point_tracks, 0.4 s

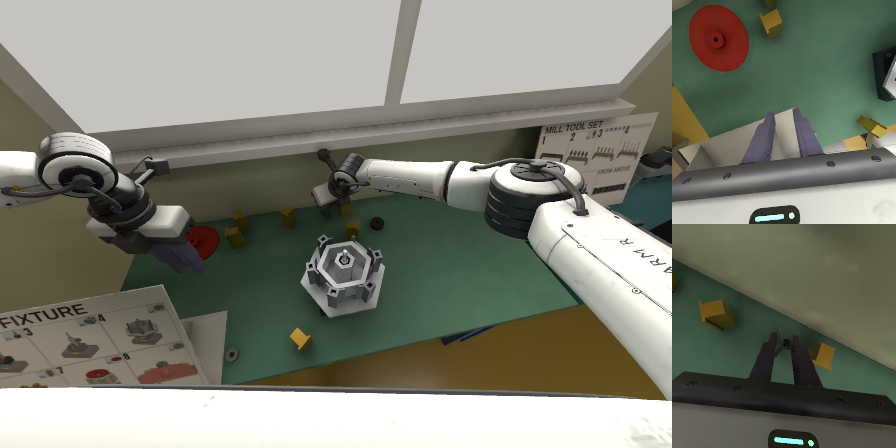R -32 -63 729, -25 20 95, 86 -40 31, 24. L -310 89 475, 0 62 79, 100 1 -1, 31. Base. Head 1 52. Camera 604, 0 -62 -79
0: (334.3, 191.6, 0.615)
1: (319.2, 206.2, 0.722)
2: (331.0, 201.2, 0.736)
10: (152.3, 231.6, 0.380)
11: (200.5, 265.0, 0.475)
12: (176.7, 264.6, 0.475)
base: (0.000, 0.000, 0.000)
head: (0.016, 0.907)

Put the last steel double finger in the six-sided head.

0: (356.2, 182.2, 0.548)
1: (339.6, 198.2, 0.659)
2: (345.3, 195.7, 0.665)
10: (152.1, 231.7, 0.380)
11: (200.4, 265.1, 0.474)
12: (176.6, 264.7, 0.475)
